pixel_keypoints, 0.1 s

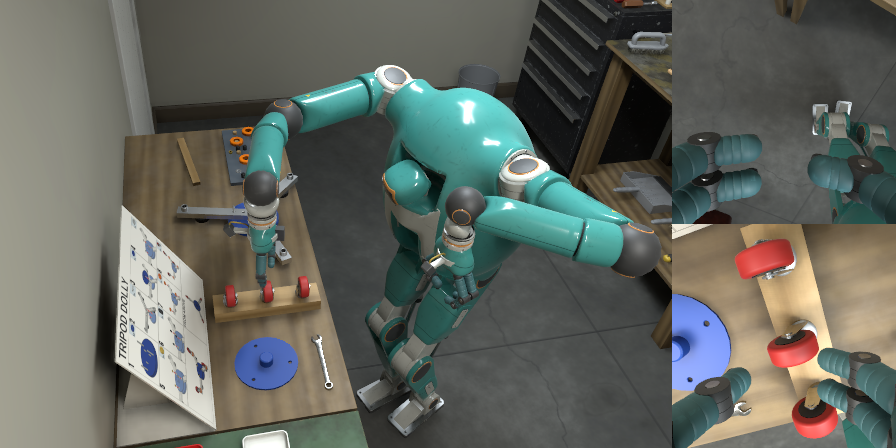R -160 106 1456, -4 76 65, 4 -65 76, 43, tips 0 -30 145, 12 30 146, -12 30 147. L 222 143 1334, -5 75 66, -58 -56 59, 26, tips 0 23 129, 12 -21 131, -12 -21 131. Base. Camera 1187, 5 -75 -66

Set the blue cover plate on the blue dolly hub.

R426509500t500500500i500500500m500500500 L617540500600593499613611502t500501500i500500500m500500500 B514533493
